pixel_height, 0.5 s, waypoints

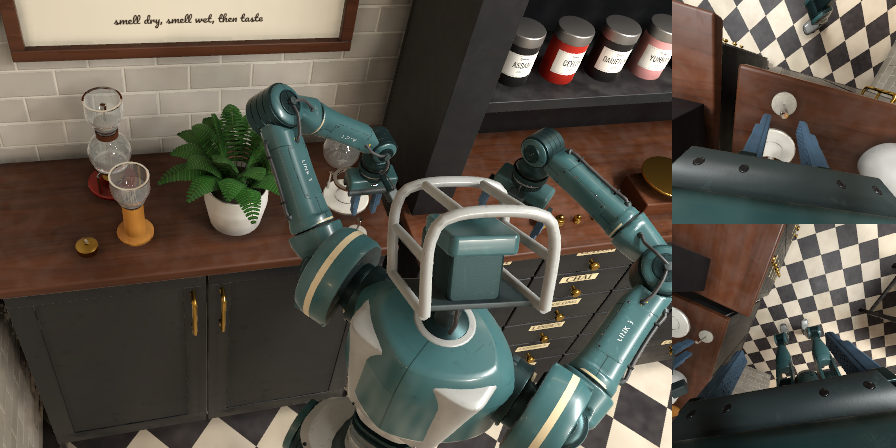R 500 1038 956, 0 100 0, 81 0 -59, 110. L 234 1216 1118, 0 100 1, -97 0 -26, 36. Base. Camera 1315, 10 75 65, 99 -14 0

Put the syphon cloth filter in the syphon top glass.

L359218058500500500492 B500500500
